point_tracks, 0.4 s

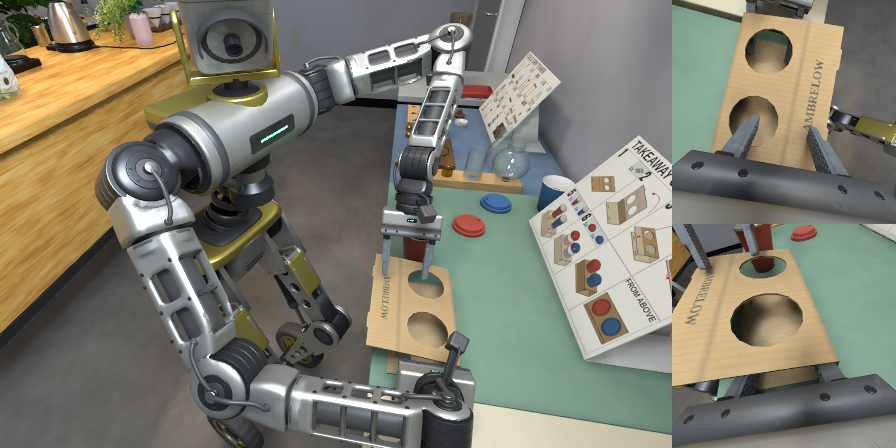R 163 241 651, 14 -5 99, 99 10 -13, 62. L 137 92 719, -7 97 24, -99 -10 13, 66. Base. Camera 612, 0 -78 -62
0: (434.9, 391.0, 0.532)
1: (403.0, 353.8, 0.656)
2: (449.3, 360.8, 0.645)
10: (411.3, 210.0, 0.690)
11: (382.2, 266.5, 0.725)
12: (426.2, 271.8, 0.713)
base: (0.000, 0.000, 0.000)

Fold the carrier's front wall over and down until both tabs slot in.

0: (432.6, 393.9, 0.541)
1: (401.0, 358.4, 0.665)
2: (446.9, 365.6, 0.654)
10: (405.0, 225.5, 0.709)
11: (376.9, 279.7, 0.744)
12: (419.7, 285.1, 0.732)
